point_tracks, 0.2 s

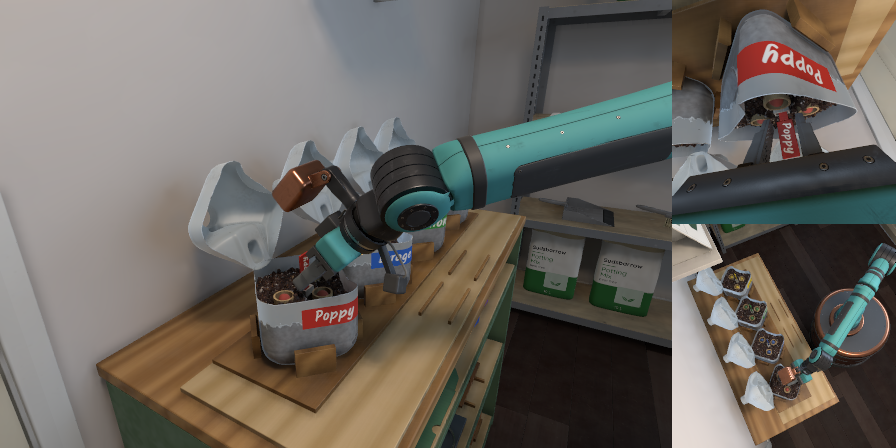R -40 80 624, -58 55 61, -53 31 -79, 32. Camera 436, -2 -93 -36
0: (356.4, 233.8, 0.551)
1: (318.4, 268.3, 0.644)
2: (299.0, 282.2, 0.604)

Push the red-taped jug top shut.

0: (361.6, 228.4, 0.544)
1: (322.5, 264.1, 0.637)
2: (303.1, 277.9, 0.597)
